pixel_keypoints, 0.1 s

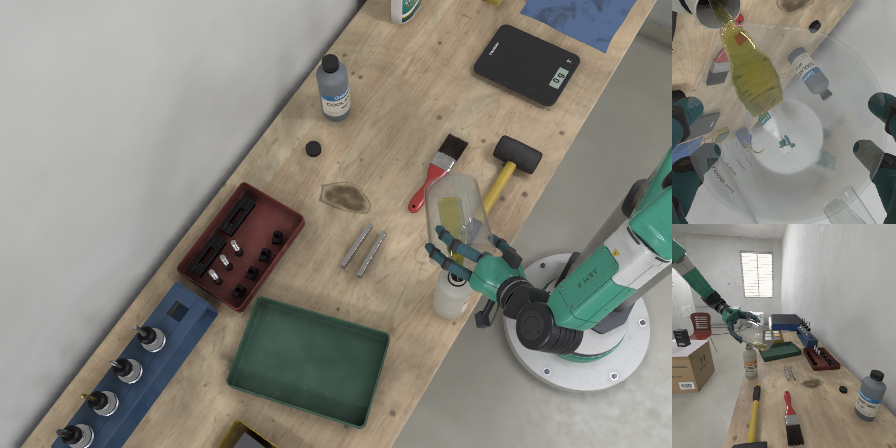R 232 37 1188, -34 -47 81, -89 -13 -45, 110, tips 19 -62 147, 18 65 147, -18 59 147, -18 -56 147. Camera 1409, -7 -38 -92

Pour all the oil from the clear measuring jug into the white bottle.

R663586499652535496602526501t500530501i500452499m500454496r500543495
